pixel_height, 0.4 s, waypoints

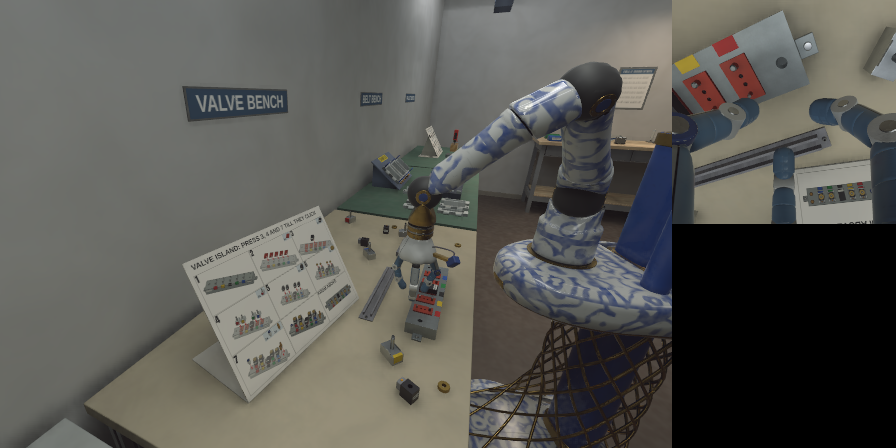R 198 450 666, 1 100 1, -97 1 -24, 43, tips 0 -29 147, 25 15 146, -25 14 147. Base. Camera 565, 0 38 92, 100 -1 0

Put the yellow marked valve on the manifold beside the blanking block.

R393327083500536501501t500499500i500500500m500500500 B500500500
